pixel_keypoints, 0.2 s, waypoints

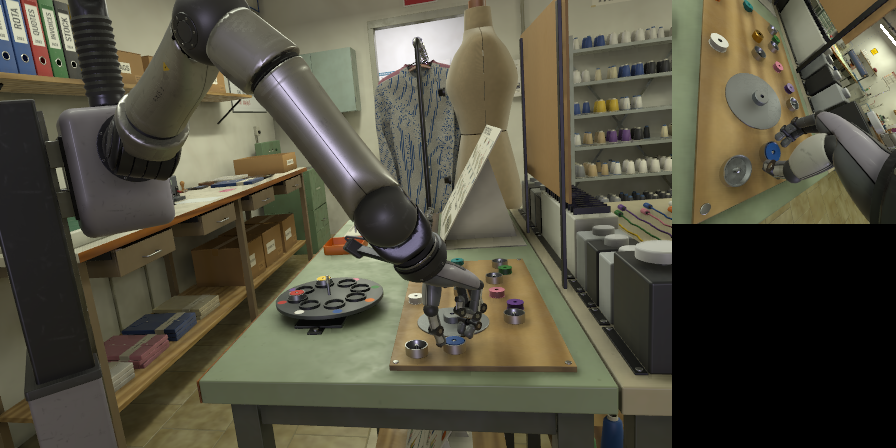R 153 141 631, 11 97 20, 87 -19 45, 29, tips 12 18 105, 20 60 105, 6 60 105, -9 36 48. Base. Camera 304, -11 -97 -20

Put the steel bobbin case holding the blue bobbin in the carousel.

R610527500600668498630650502t500498500i500501500m499502500r500498506 B500500500
